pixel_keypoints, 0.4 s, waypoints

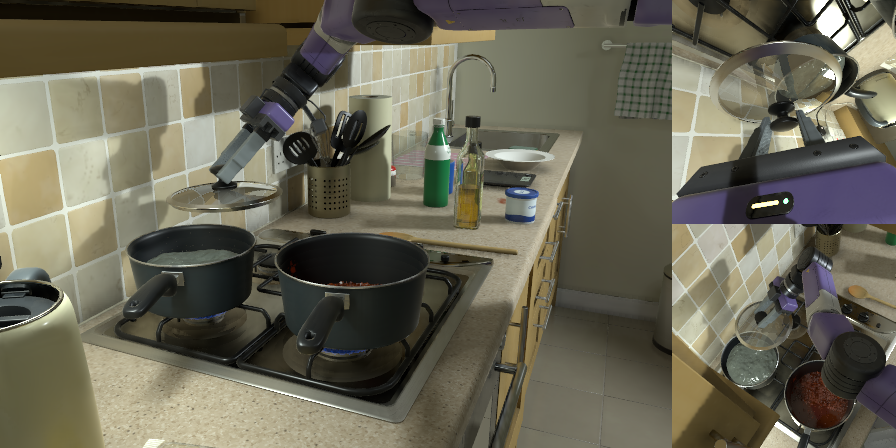R -195 -89 1047, -63 77 -11, 43 23 -87, 42. Camera 1364, -1 -95 -30

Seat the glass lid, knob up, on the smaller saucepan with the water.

R405358440354440416369448428
